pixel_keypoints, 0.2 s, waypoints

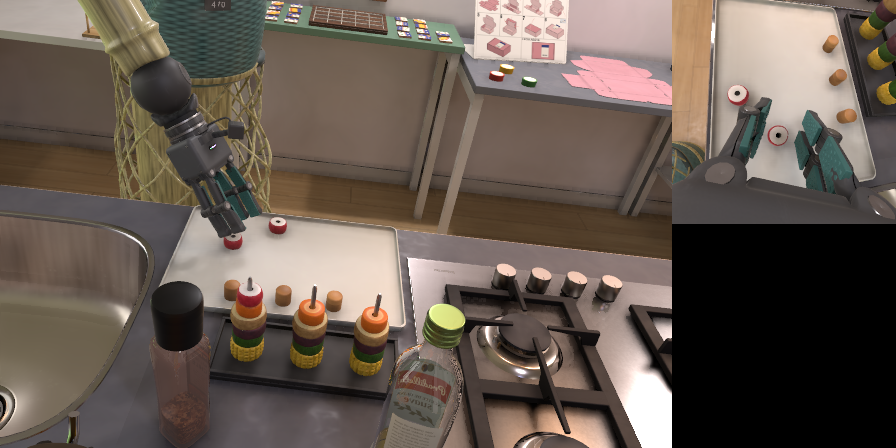R -161 -14 923, 43 84 32, -36 49 -79, 43. Base. Camera 592, 11 -82 -56

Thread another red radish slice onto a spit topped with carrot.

R363396504 B500500500
